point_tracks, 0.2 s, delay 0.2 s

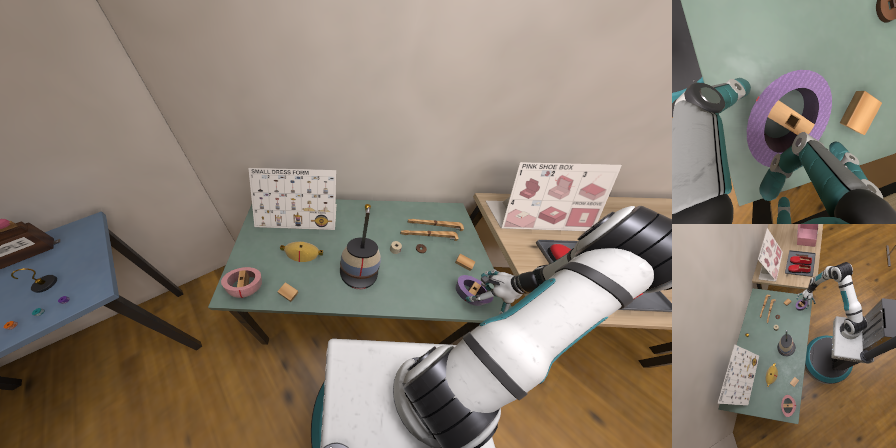R 571 264 878, -23 41 88, 88 -29 37, 157, tips 0 -71 147, -20 7 93, 42 58 147, -69 95 129, -112 -36 129. Base. Camera 897, 0 -66 -75
0: (508.8, 285.5, 0.773)
1: (465.6, 299.8, 0.846)
2: (494.8, 281.7, 0.911)
3: (0.000, -0.071, 0.147)
4: (-0.020, 0.007, 0.093)
5: (0.042, 0.058, 0.147)
6: (-0.069, 0.095, 0.129)
7: (-0.112, -0.036, 0.129)
base: (0.000, 0.000, 0.000)

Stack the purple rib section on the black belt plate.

0: (505.7, 288.1, 0.787)
1: (463.4, 302.0, 0.860)
2: (492.4, 283.9, 0.925)
6: (-0.069, 0.095, 0.130)
7: (-0.112, -0.036, 0.130)
